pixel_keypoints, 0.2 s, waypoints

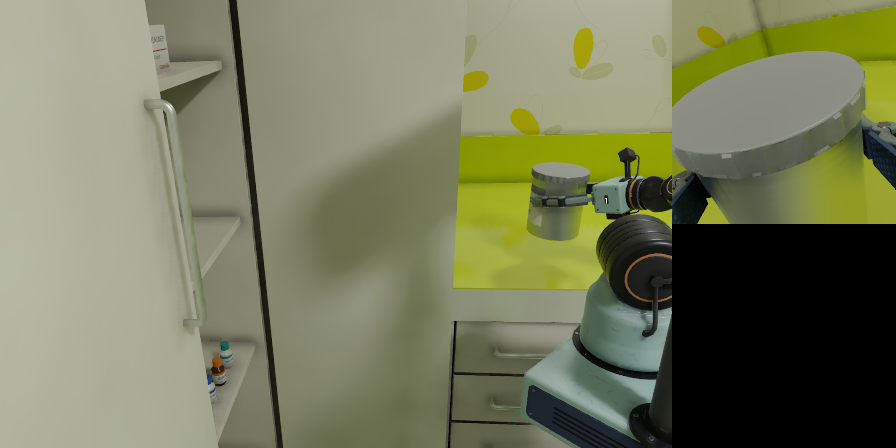R 507 -67 1218, -54 -4 84, 82 -25 52, 114. Camera 1559, -4 -93 -38

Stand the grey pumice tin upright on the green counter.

R765474530700482532733465525
